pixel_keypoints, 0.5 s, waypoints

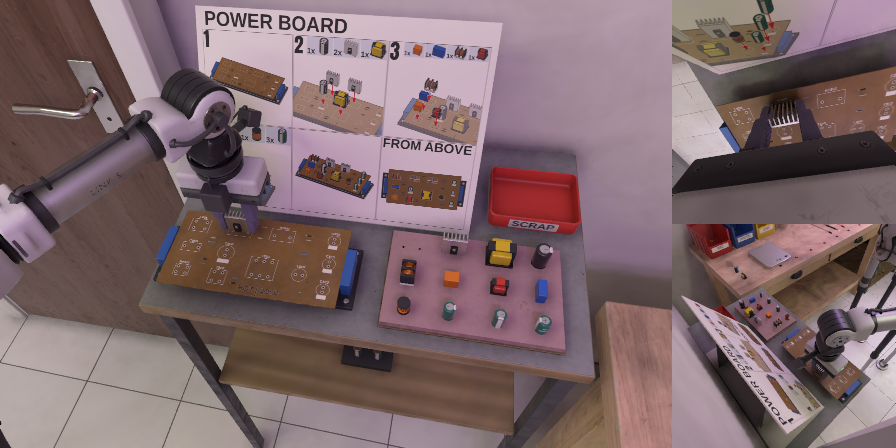R -144 -5 789, 6 59 80, 98 12 -16, 33. Camera 675, -6 -59 -80

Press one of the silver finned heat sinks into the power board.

R386420512391498509418503511
